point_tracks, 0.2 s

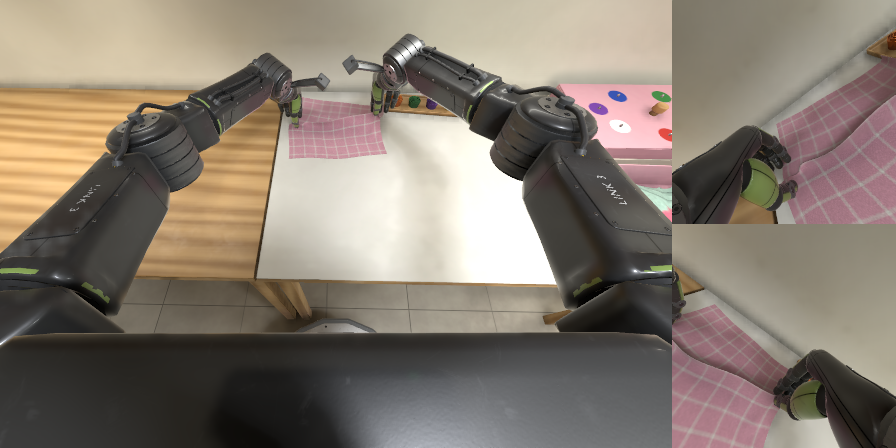R 109 -314 736, -4 47 88, 2 -88 47, 0, tips 15 41 125, 22 52 126, 5 49 125, -13 47 122, -28 49 109. L -112 -301 769, 2 47 88, 0 88 -47, 24, tips 15 -27 124, 21 -67 126, 4 -66 125, -13 -67 122, -28 -69 109. Base. Head 0 62. Camera 568, 0 -47 -88
0: (383.8, 64.5, 0.630)
1: (375.3, 110.5, 0.731)
2: (374.9, 105.6, 0.741)
3: (0.015, 0.041, 0.125)
4: (0.022, 0.052, 0.126)
5: (0.005, 0.049, 0.125)
6: (-0.013, 0.047, 0.122)
7: (-0.028, 0.049, 0.109)
10: (288.9, 77.8, 0.663)
11: (295.3, 123.0, 0.759)
12: (296.4, 112.1, 0.780)
13: (0.015, -0.027, 0.124)
14: (0.021, -0.067, 0.126)
15: (0.004, -0.066, 0.125)
16: (-0.013, -0.067, 0.122)
17: (-0.028, -0.069, 0.109)
base: (0.000, 0.000, 0.000)
head: (-0.002, 1.080)

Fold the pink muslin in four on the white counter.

0: (383.8, 64.5, 0.630)
1: (375.2, 110.6, 0.731)
2: (374.8, 105.5, 0.741)
3: (0.016, 0.061, 0.117)
4: (0.020, 0.041, 0.122)
5: (0.004, 0.045, 0.123)
10: (289.4, 80.2, 0.669)
11: (295.7, 124.8, 0.765)
12: (296.8, 114.0, 0.786)
16: (-0.012, -0.066, 0.121)
